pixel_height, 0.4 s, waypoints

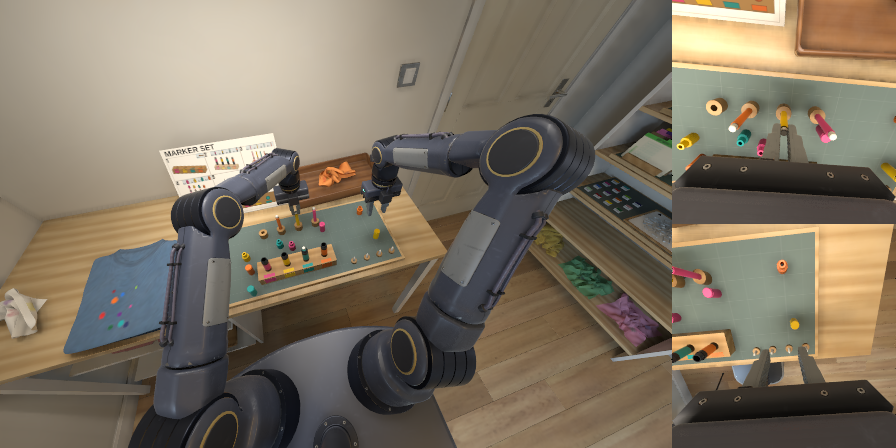R 133 557 486, 0 100 0, 96 0 28, 40. L -151 633 549, 0 100 0, 96 0 29, 9. Base. Camera 758, 0 79 61, 100 0 0

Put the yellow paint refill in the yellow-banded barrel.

R375209201 L291199196500500500497 B500500500
